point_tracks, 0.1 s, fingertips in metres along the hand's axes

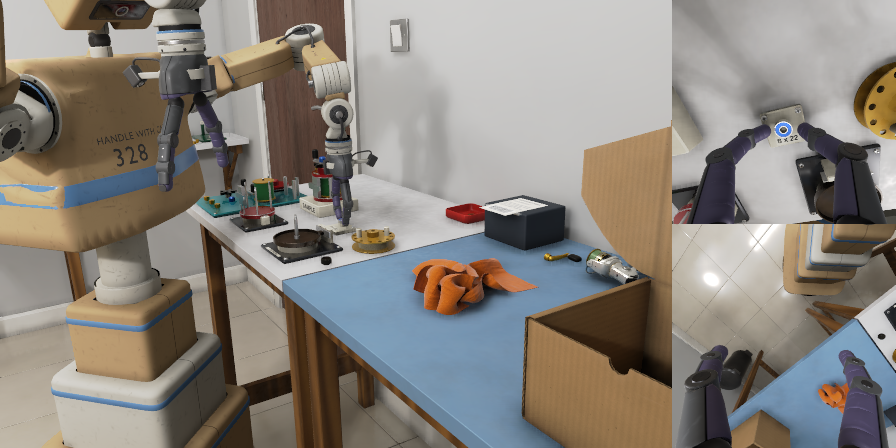R -189 -76 816, 5 96 29, 31 -29 91, 126, tips 0 -74 146, 0 74 147. L 14 -17 1382, 5 96 29, 28 27 -92, 30, tips 0 24 146, 0 -23 146. Base. Camera 1236, -5 -96 -29
0: (184.6, 75.7, 0.782)
1: (165.1, 178.9, 0.750)
2: (221.2, 156.7, 0.883)
3 thumb: (0.000, -0.074, 0.146)
4 index: (0.000, 0.074, 0.147)
10: (338.7, 163.8, 1.347)
11: (344.5, 218.3, 1.359)
12: (338.2, 212.7, 1.405)
13 thumb: (0.000, 0.024, 0.146)
14 index: (0.000, -0.023, 0.146)
base: (0.000, 0.000, 0.000)

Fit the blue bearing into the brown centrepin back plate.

0: (184.4, 75.7, 0.782)
1: (164.9, 178.9, 0.750)
2: (221.0, 156.6, 0.883)
10: (338.9, 164.9, 1.348)
11: (344.7, 219.3, 1.359)
12: (338.3, 213.7, 1.406)
13 thumb: (0.000, 0.025, 0.146)
base: (0.000, 0.000, -0.001)
